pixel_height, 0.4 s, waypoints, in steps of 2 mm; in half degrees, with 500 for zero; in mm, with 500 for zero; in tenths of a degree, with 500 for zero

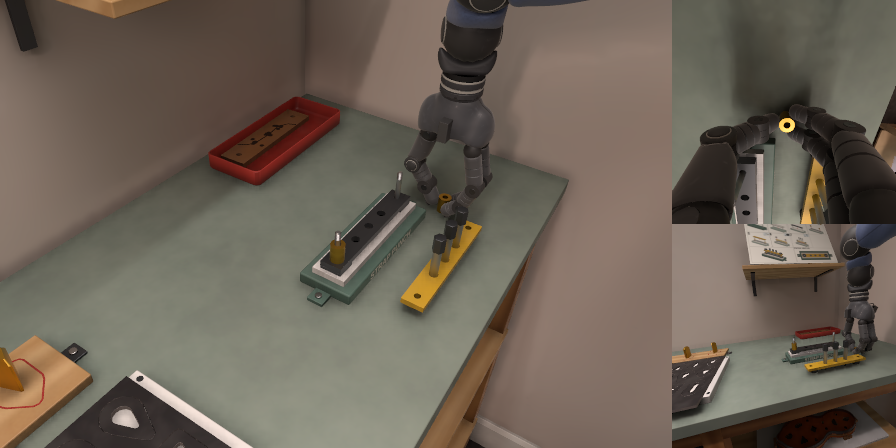R 189 518 725, 2 100 -1, 84 -2 -54, 10, tips 0 -17 176, 15 16 178, -15 16 178. Base. Camera 1403, 2 62 78, 100 -4 0

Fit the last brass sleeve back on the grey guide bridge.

R442196443500500500490t500522490i500483493m500482493 B500500500
